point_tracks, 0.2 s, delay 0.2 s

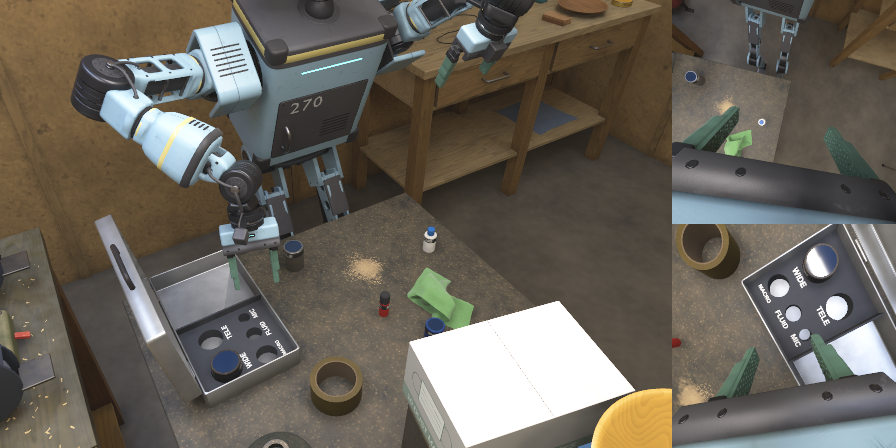R -161 112 1099, 8 92 38, -97 17 -19, 68. L 263 -311 1118, -22 46 86, 85 -33 40, 110. Base. Camera 930, 0 -76 -65
0: (247.0, 223.9, 1.053)
1: (276.9, 274.3, 1.107)
2: (233.8, 282.4, 1.090)
10: (489.6, 27.7, 1.014)
11: (485.9, 65.7, 1.143)
12: (438.0, 79.7, 1.092)
base: (0.000, 0.000, 0.000)

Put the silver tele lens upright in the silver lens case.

0: (263.9, 201.9, 1.110)
1: (292.1, 248.8, 1.171)
2: (252.2, 258.2, 1.149)
10: (489.5, 27.5, 1.014)
11: (485.9, 65.5, 1.143)
12: (437.9, 79.6, 1.092)
